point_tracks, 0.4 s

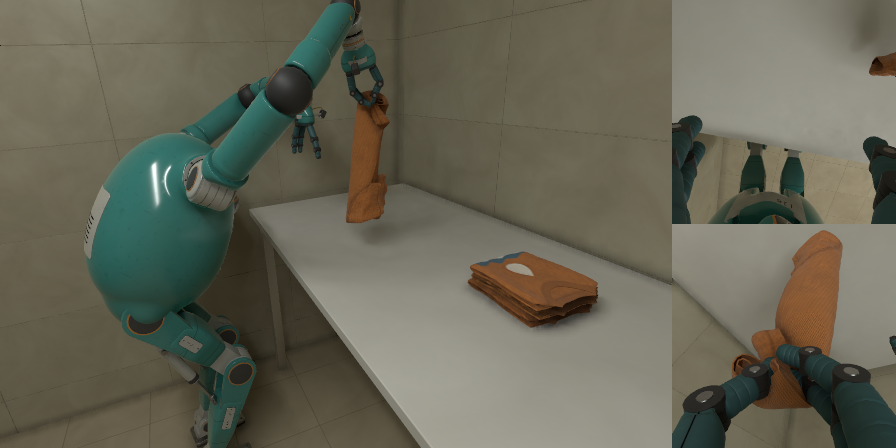R 89 -341 1077, 29 72 63, -95 18 24, 0, tips 0 -9 146, 12 2 146, -12 4 148. L -97 -244 1321, 5 94 34, 53 27 -80, 126, tips 0 75 145, 12 -74 147, -12 -74 147. Base. Camera 490, -5 -94 -34
0: (356.3, 55.5, 1.001)
1: (371.2, 97.8, 1.074)
2: (364.1, 99.6, 1.079)
3: (0.000, -0.009, 0.146)
4: (0.012, 0.002, 0.146)
5: (-0.012, 0.004, 0.148)
10: (303.3, 113.7, 1.280)
11: (316.8, 153.2, 1.262)
12: (296.3, 148.1, 1.380)
13: (0.000, 0.075, 0.145)
14: (0.012, -0.074, 0.147)
15: (-0.012, -0.074, 0.147)
base: (0.000, 0.000, 0.000)

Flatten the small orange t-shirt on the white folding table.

0: (347.6, 35.4, 0.982)
1: (366.2, 76.3, 1.063)
2: (359.2, 78.6, 1.069)
3: (0.000, 0.018, 0.130)
4: (0.012, -0.017, 0.136)
5: (-0.012, -0.018, 0.135)
10: (303.2, 113.6, 1.280)
11: (316.8, 153.2, 1.262)
12: (296.2, 148.1, 1.380)
